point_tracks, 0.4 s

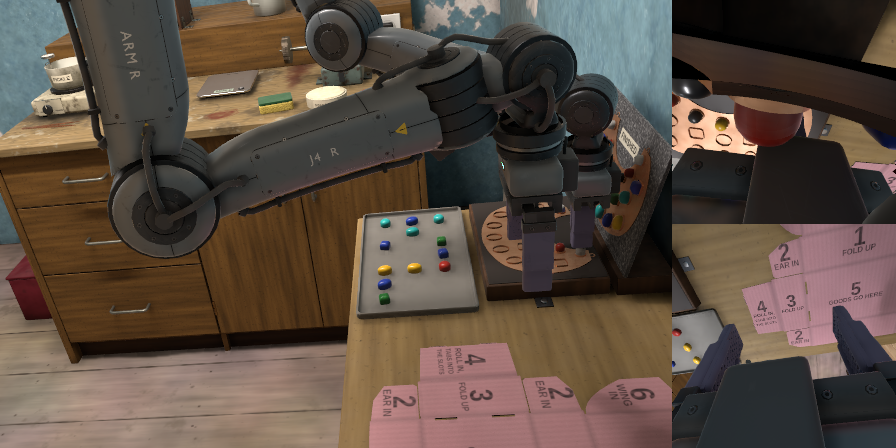R 210 31 738, 13 87 48, -7 49 -87, 94. L 365 21 1006, 13 87 48, -7 49 -87, 0. Base. Camera 609, -13 -87 -48
0: (527.7, 150.5, 0.680)
1: (518.6, 225.7, 0.787)
2: (536.9, 281.1, 0.688)
10: (583.9, 163.8, 0.949)
11: (582.0, 240.6, 0.998)
12: (578.8, 233.7, 1.015)
base: (0.000, 0.000, 0.000)

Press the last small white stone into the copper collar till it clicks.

0: (527.6, 150.3, 0.680)
1: (518.5, 225.6, 0.787)
2: (536.8, 281.0, 0.688)
10: (582.8, 167.5, 0.953)
11: (580.9, 243.9, 1.001)
12: (577.7, 237.0, 1.019)
